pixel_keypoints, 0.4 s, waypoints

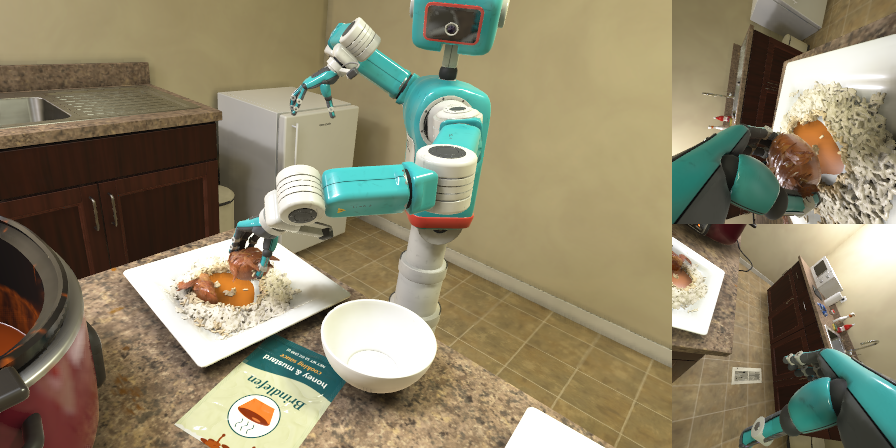R -46 -224 895, -9 89 45, -100 -7 -6, 63, tips 10 -8 81, 14 69 82, 3 70 83, -8 70 80, -19 69 68. L -126 59 670, -35 89 27, 49 43 -76, 47, tips 11 -2 82, 14 -59 83, 3 -59 83, -8 -56 81, -18 -52 74. Camera 1360, 9 -89 -45

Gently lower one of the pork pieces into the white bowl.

R481238501497336500456330500 L453444483435569491419544472t499495500i500502500m500500500r500503500l499498499
